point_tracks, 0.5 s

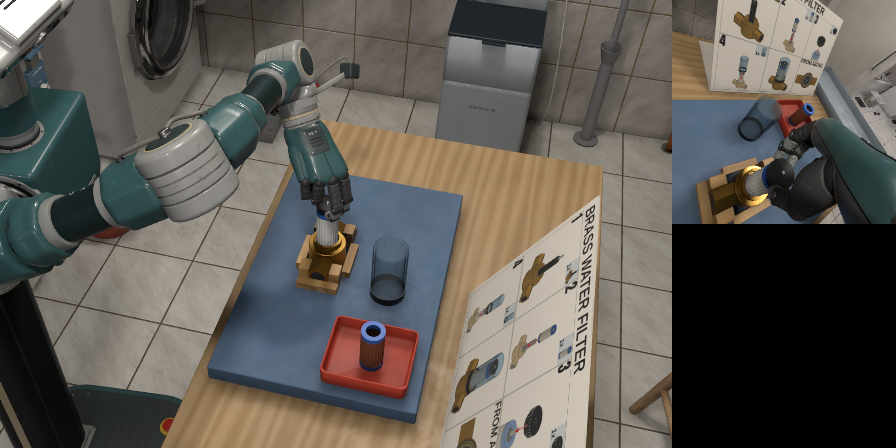R -13 -34 1309, 0 71 71, 48 62 -62, 27, tips 14 26 124, 25 68 125, 5 68 125, -10 42 57, -21 41 52. Camera 1061, 1 -71 -70
0: (326.8, 142.5, 1.224)
1: (320.0, 192.3, 1.323)
2: (334.2, 210.5, 1.294)
3: (0.014, 0.026, 0.124)
4: (0.025, 0.068, 0.125)
5: (0.005, 0.068, 0.125)
6: (-0.010, 0.042, 0.057)
7: (-0.021, 0.041, 0.052)

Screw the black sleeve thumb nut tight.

0: (327.6, 143.7, 1.228)
1: (328.4, 195.6, 1.324)
2: (325.7, 209.5, 1.301)
3: (0.020, 0.063, 0.109)
4: (0.021, 0.048, 0.119)
5: (0.005, 0.049, 0.118)
6: (-0.010, 0.044, 0.056)
7: (-0.021, 0.042, 0.051)
